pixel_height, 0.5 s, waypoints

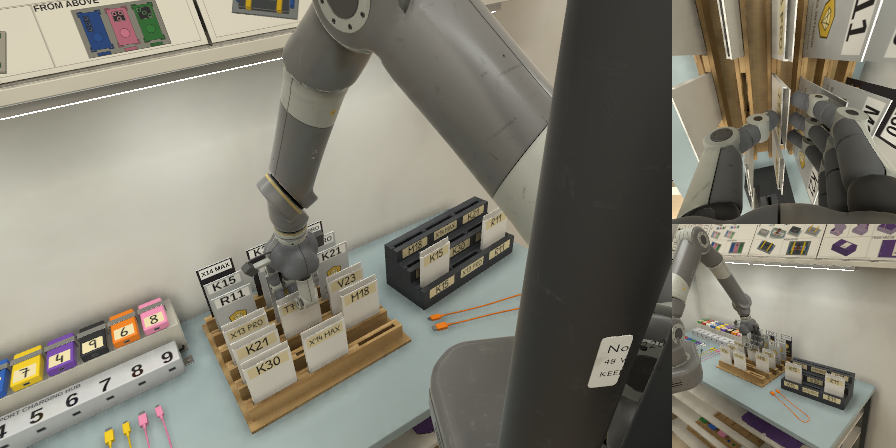R -149 590 685, -11 98 19, -50 -22 84, 12, tips 0 -19 176, 30 17 178, 0 17 178, -30 17 178. Camera 735, -6 53 85, 99 11 0

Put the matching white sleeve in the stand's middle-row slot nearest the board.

R297297134500500500495t500504500i500496500m500496500r500496500
